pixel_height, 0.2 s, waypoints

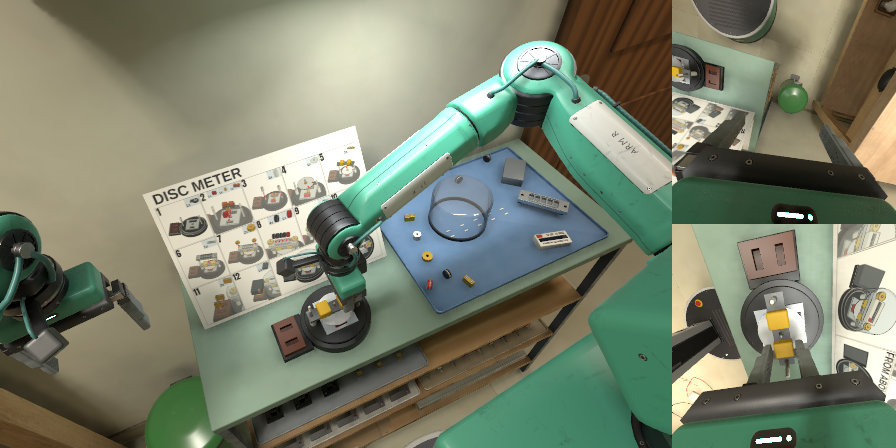R -33 689 394, 0 100 0, -42 0 91, 33. L -353 492 228, 1 100 0, -88 1 -48, 110. Base. Camera 763, -5 76 64, 100 7 0

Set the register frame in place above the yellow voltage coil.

R343292089500500500509 L096340271 B500500500
